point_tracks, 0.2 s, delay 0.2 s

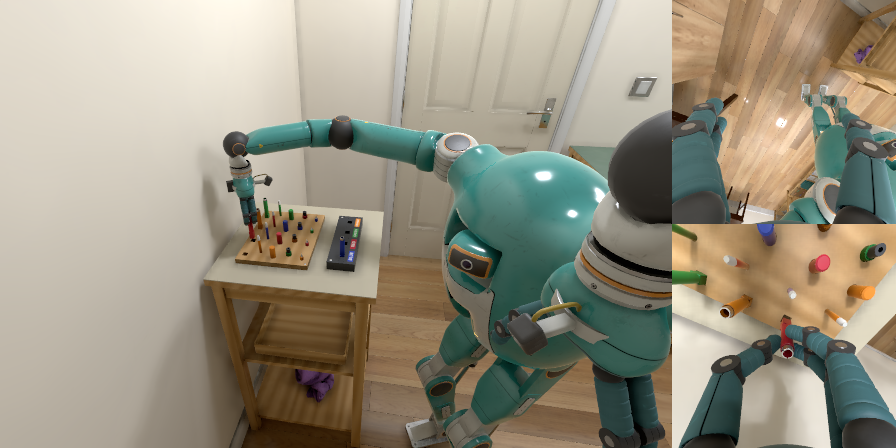R -266 -18 1070, 1 83 55, 36 51 -78, 4, tips 0 -11 146, 12 10 147, -12 11 147. L 206 163 333, 1 83 56, -26 -53 80, 126, tips 0 75 145, 12 -74 147, -12 -74 147. Base. Camera 1525, -1 -83 -55
0: (242.4, 182.1, 1.003)
1: (247.7, 215.3, 1.079)
2: (249.0, 219.3, 1.060)
3: (0.000, -0.011, 0.146)
4: (0.012, 0.010, 0.147)
5: (-0.012, 0.011, 0.147)
10: (603.0, 306.1, 0.266)
11: (501.3, 333.6, 0.392)
12: (620.4, 480.4, 0.274)
13: (0.000, 0.075, 0.145)
14: (0.012, -0.074, 0.147)
15: (-0.012, -0.074, 0.147)
base: (0.000, 0.000, 0.000)

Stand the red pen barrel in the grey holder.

0: (251.8, 163.9, 0.968)
1: (256.8, 199.9, 1.042)
2: (258.0, 203.0, 1.026)
3: (0.000, -0.007, 0.144)
4: (0.012, 0.006, 0.146)
5: (-0.012, 0.009, 0.146)
10: (603.3, 306.2, 0.266)
11: (501.4, 333.6, 0.392)
12: (620.6, 480.6, 0.274)
